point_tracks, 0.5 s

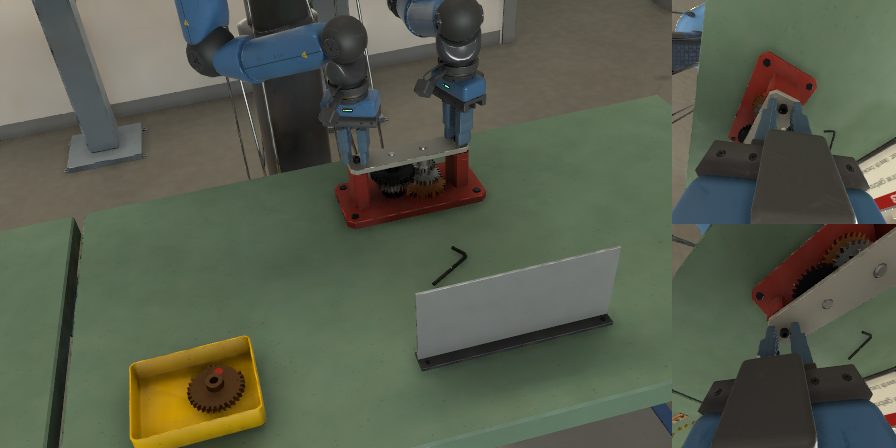R 36 -124 1252, 10 77 63, 97 6 -24, 21. L 223 -165 1273, 10 77 63, 52 50 -70, 21. Base. Camera 807, -10 -77 -63
0: (349.0, 95.4, 1.177)
1: (343.8, 153.8, 1.257)
2: (366.0, 154.7, 1.247)
10: (457.1, 73.8, 1.198)
11: (463.7, 137.7, 1.259)
12: (449.2, 128.5, 1.287)
base: (0.000, 0.000, 0.000)

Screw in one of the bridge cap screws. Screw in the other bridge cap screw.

0: (349.4, 95.0, 1.177)
1: (346.8, 159.1, 1.242)
2: (363.1, 149.3, 1.261)
10: (456.8, 74.3, 1.198)
11: (467.7, 132.9, 1.271)
12: (444.9, 134.2, 1.276)
